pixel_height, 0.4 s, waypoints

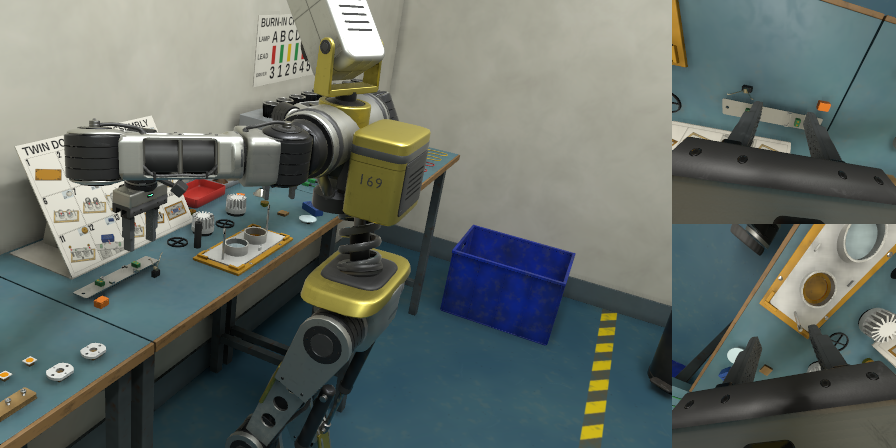R -75 589 1566, -1 100 0, -90 -1 -44, 62. L -335 591 1208, -1 100 0, -43 0 -90, 54. Base. Camera 713, 5 38 92, 99 -13 0

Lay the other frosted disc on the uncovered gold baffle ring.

R308188106501500499500 L139239122500500500500 B500500500
